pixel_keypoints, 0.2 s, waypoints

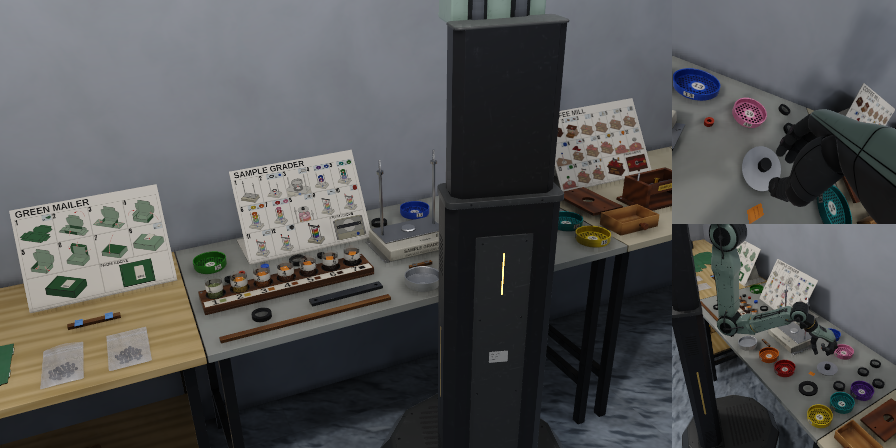R 524 -86 2075, 6 90 43, 17 -44 88, 35, tips 20 29 149, 31 83 150, 8 83 150, -13 48 80. Base. Camera 957, -6 -90 -42

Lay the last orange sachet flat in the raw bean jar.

R663414497663470499661462495t500500500i501500500m500500500r500500500
